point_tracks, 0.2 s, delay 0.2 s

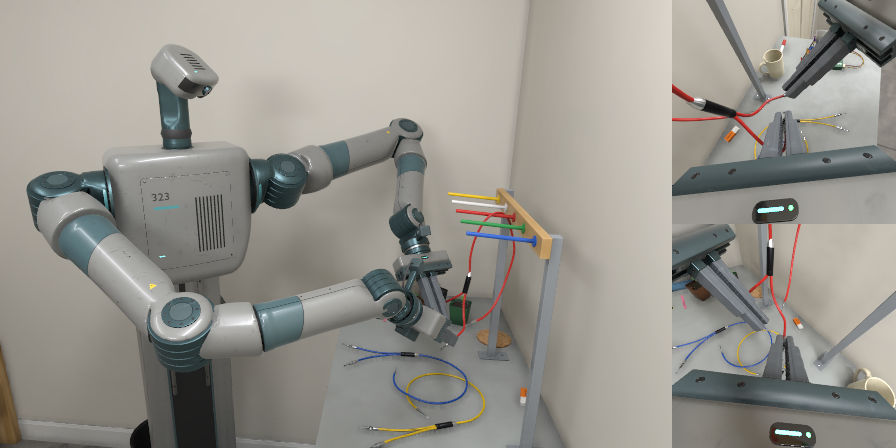R 240 242 1026, 61 46 64, 61 24 -75, 6. L 239 223 1089, 24 88 -41, -94 10 -33, 6. Camera 1554, 0 -96 -29
0: (419.6, 318.3, 0.949)
1: (443.0, 334.3, 1.036)
2: (452.7, 339.4, 1.016)
10: (423.9, 272.7, 1.139)
11: (435.9, 322.5, 1.085)
12: (445.9, 320.5, 1.093)

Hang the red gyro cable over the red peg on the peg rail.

0: (419.7, 318.3, 0.948)
1: (437.6, 331.4, 1.047)
2: (458.5, 342.4, 1.005)
10: (423.7, 272.9, 1.139)
11: (429.9, 323.8, 1.079)
12: (451.4, 319.6, 1.098)
